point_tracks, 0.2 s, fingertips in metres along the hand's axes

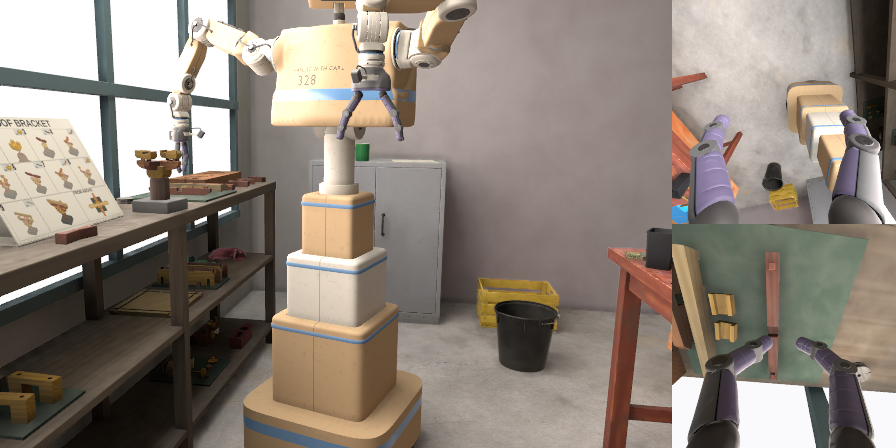R -564 -204 2052, -1 99 17, -9 16 -98, 26, tips 0 -22 146, 0 21 147. L 77 -206 1289, -2 99 17, -90 -9 43, 126, tips 0 75 146, 0 -74 147. Base. Camera 1078, 1 -99 -17
0: (179.7, 133.9, 2.032)
1: (183.0, 166.8, 2.075)
2: (178.4, 167.6, 2.029)
3 thumb: (0.000, -0.022, 0.146)
4 index: (0.000, 0.021, 0.147)
10: (370.1, 79.5, 1.269)
11: (340.0, 132.7, 1.321)
12: (398.9, 133.9, 1.258)
13 thumb: (0.000, 0.075, 0.146)
14 index: (0.000, -0.074, 0.147)
base: (0.000, 0.000, 0.000)

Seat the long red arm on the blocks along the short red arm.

0: (182.1, 142.0, 2.057)
1: (185.3, 174.3, 2.100)
2: (180.9, 175.3, 2.055)
4 index: (0.000, 0.022, 0.147)
10: (369.9, 79.5, 1.269)
11: (339.9, 132.6, 1.321)
12: (398.7, 133.8, 1.258)
